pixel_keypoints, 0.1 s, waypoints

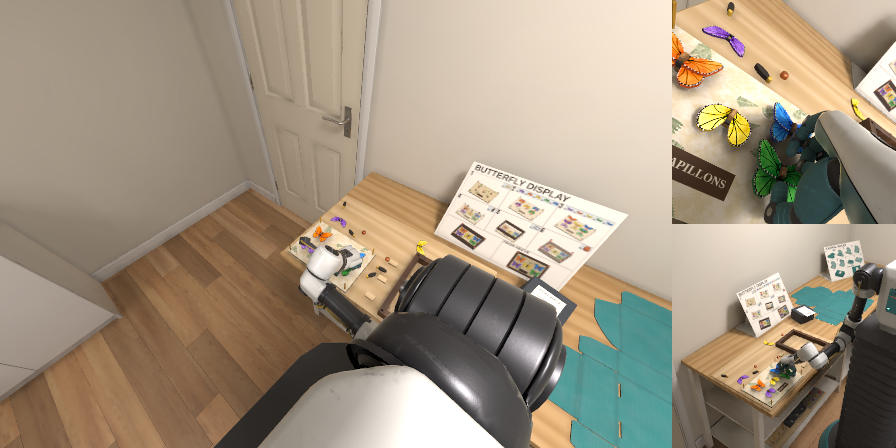R 29 150 813, 0 63 78, 66 -58 47, 17, tips 17 25 107, 17 70 108, 6 43 74, -10 41 66, -22 39 59. Base. Head -46 49. Camera 739, 0 -66 -75

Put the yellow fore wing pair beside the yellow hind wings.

R508533495505566499510558493t500501500i500499500m500500500r500500500l500500500 B501500500 E502500
